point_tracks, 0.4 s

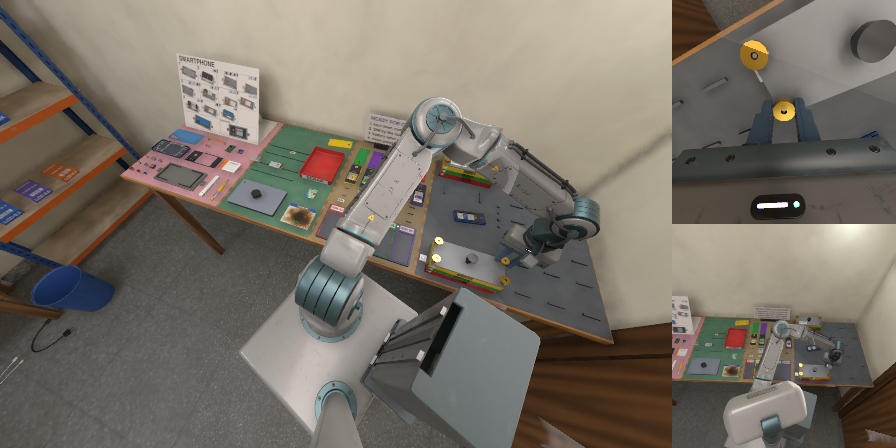R 494 107 654, 0 53 85, -76 -55 34, 23. Base. Head -51 57. Camera 691, 0 -54 -84
0: (535.3, 240.7, 0.552)
1: (511.7, 264.1, 0.647)
2: (496.8, 255.2, 0.662)
base: (0.000, 0.000, 0.000)
head: (-0.894, 1.001)

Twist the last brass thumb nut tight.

0: (535.1, 241.2, 0.554)
1: (512.8, 266.4, 0.646)
2: (495.2, 254.2, 0.666)
